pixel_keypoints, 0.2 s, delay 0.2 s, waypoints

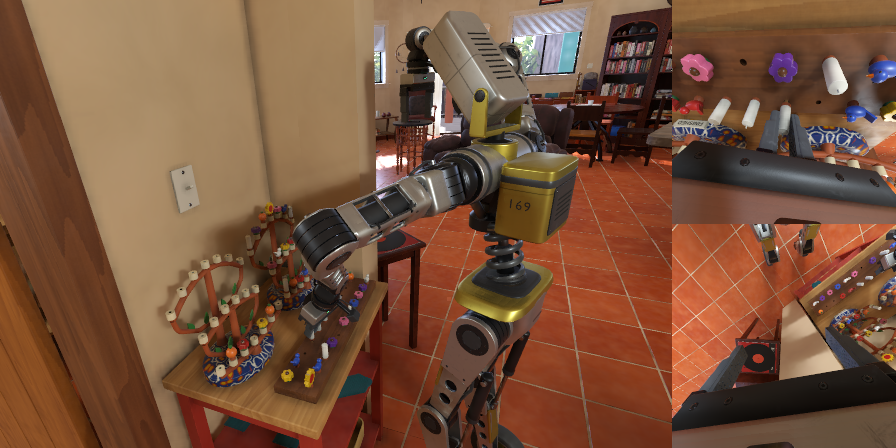R 246 -329 1100, 6 92 38, -72 30 -62, 110. L -67 288 980, -29 76 58, -58 34 -74, 14. Base. Camera 1456, -6 -92 -38

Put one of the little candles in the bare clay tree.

R580274500 L471593449457643456463635451 B500500500
